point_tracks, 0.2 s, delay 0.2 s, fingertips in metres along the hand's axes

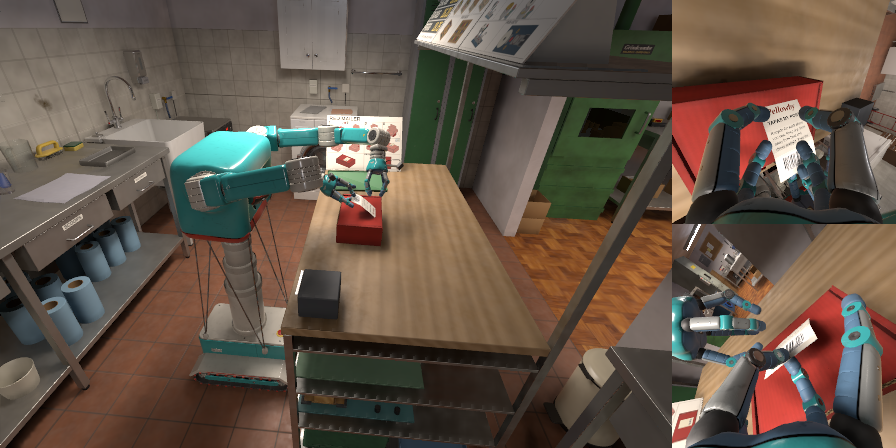R 64 -107 1216, 91 39 13, -40 76 51, 0, tips 0 -2 121, 79 0 120, 0 9 121, -80 0 120. L 152 -121 1238, -6 100 -4, 66 1 -75, 46, tips 0 31 123, 29 0 123, 0 -29 123, -30 0 123. Base. Camera 688, 3 -85 -52
0: (322.8, 181.6, 1.200)
1: (353.1, 192.5, 1.211)
2: (350.8, 196.8, 1.221)
3 thumb: (0.000, -0.002, 0.121)
4 index: (0.079, 0.000, 0.120)
5 middle: (0.000, 0.009, 0.121)
6 ring: (-0.080, 0.000, 0.120)
10: (376.5, 160.5, 1.243)
11: (381.5, 190.9, 1.213)
12: (368.4, 192.1, 1.263)
13 thumb: (0.000, 0.031, 0.123)
14 index: (0.029, 0.000, 0.123)
15 middle: (0.000, -0.029, 0.123)
16 ring: (-0.030, 0.000, 0.123)
base: (0.000, 0.000, 0.000)

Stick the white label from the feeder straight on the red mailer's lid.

0: (322.8, 183.0, 1.203)
1: (351.4, 197.2, 1.222)
2: (348.5, 201.2, 1.232)
3 thumb: (0.000, 0.001, 0.120)
5 middle: (0.000, 0.005, 0.119)
10: (371.6, 167.5, 1.230)
11: (376.9, 198.3, 1.198)
12: (363.4, 199.3, 1.251)
13 thumb: (0.000, 0.032, 0.123)
14 index: (0.031, 0.000, 0.123)
15 middle: (0.000, -0.031, 0.123)
16 ring: (-0.032, 0.000, 0.123)
